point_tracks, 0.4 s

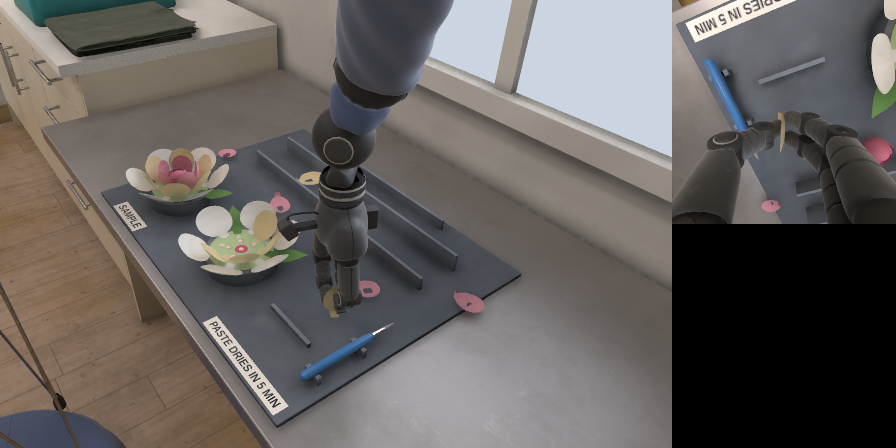R 4 106 817, -2 80 60, -26 -58 77, 0, tips 0 -11 177, 15 9 179, -15 9 179. Base. Camera 634, 3 -80 -60
0: (339.8, 230.7, 0.745)
1: (339.5, 299.5, 0.809)
2: (335.9, 290.2, 0.824)
3: (0.000, -0.011, 0.177)
4: (0.015, 0.009, 0.179)
5: (-0.015, 0.009, 0.179)
base: (0.000, 0.000, 0.000)

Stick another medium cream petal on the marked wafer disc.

0: (340.0, 228.5, 0.742)
1: (339.7, 297.8, 0.807)
2: (336.1, 288.5, 0.822)
3: (0.000, -0.007, 0.175)
4: (0.015, 0.005, 0.177)
5: (-0.015, 0.005, 0.177)
